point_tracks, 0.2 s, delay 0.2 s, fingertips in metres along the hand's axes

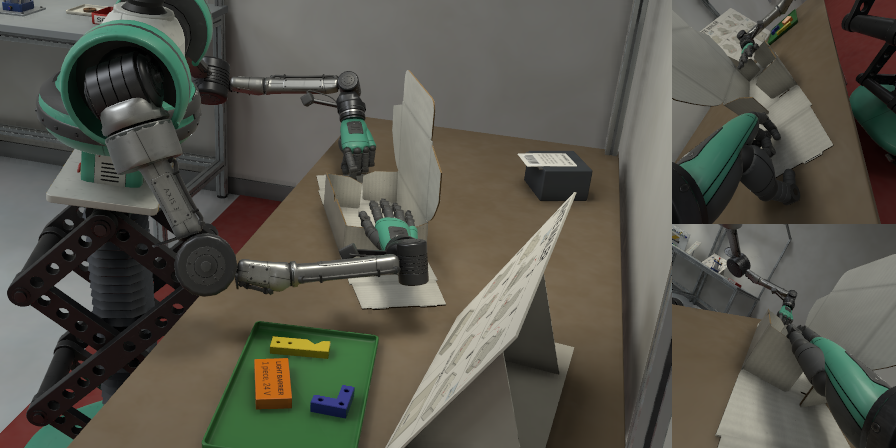R 75 59 1559, -19 47 87, 2 -88 48, 28, tips 50 105 74, 27 143 97, 5 153 102, -18 145 98, -40 124 84. L 29 -100 1902, -3 94 34, -18 -34 92, 31, tips 16 -15 107, 16 -79 108, 6 -44 74, -10 -40 66, -21 -39 60. Base. Camera 748, 4 -90 -44
0: (390.6, 224.6, 1.455)
1: (375.0, 266.0, 1.548)
2: (374.9, 242.9, 1.571)
3 thumb: (0.050, 0.105, 0.074)
4 index: (0.027, 0.143, 0.097)
5 middle: (0.005, 0.153, 0.102)
6 ring: (-0.018, 0.145, 0.098)
7 little: (-0.040, 0.124, 0.084)
10: (349.7, 127.8, 1.861)
11: (345.5, 175.9, 1.925)
12: (349.8, 182.5, 1.878)
13 thumb: (0.016, -0.015, 0.107)
14 index: (0.016, -0.079, 0.108)
15 middle: (0.006, -0.044, 0.074)
16 ring: (-0.010, -0.040, 0.066)
17 little: (-0.021, -0.039, 0.060)
base: (0.000, 0.000, 0.000)

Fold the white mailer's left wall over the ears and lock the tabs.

0: (389.9, 232.0, 1.463)
1: (372.8, 272.9, 1.554)
2: (373.3, 249.2, 1.578)
3 thumb: (0.051, 0.104, 0.076)
4 index: (0.027, 0.144, 0.096)
6 ring: (-0.017, 0.144, 0.098)
7 little: (-0.042, 0.128, 0.075)
10: (351.0, 129.3, 1.855)
11: (346.7, 177.6, 1.920)
12: (351.0, 184.2, 1.873)
14 index: (0.015, -0.079, 0.108)
